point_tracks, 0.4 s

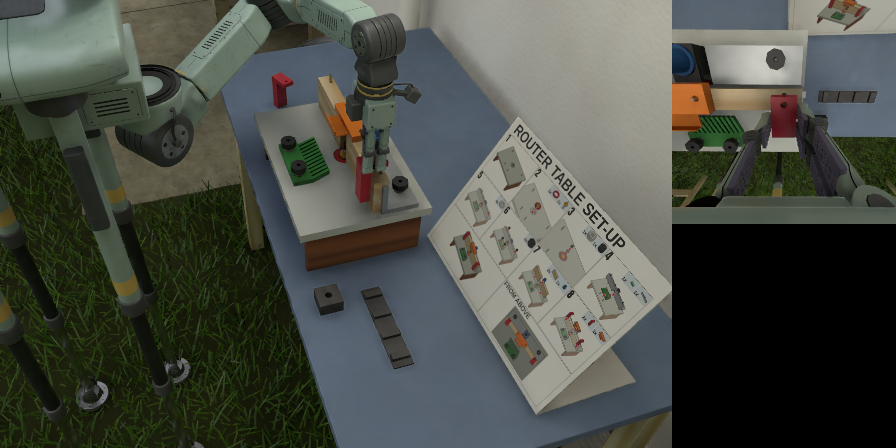R 65 -127 1223, -1 70 71, 30 68 -67, 30. Base. Camera 1030, 1 -70 -71
0: (373.0, 102.4, 1.138)
1: (365.2, 147.8, 1.239)
2: (374.0, 163.9, 1.206)
base: (0.000, 0.000, 0.000)

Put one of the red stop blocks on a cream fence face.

0: (373.3, 106.7, 1.143)
1: (366.0, 152.7, 1.242)
2: (372.9, 165.9, 1.215)
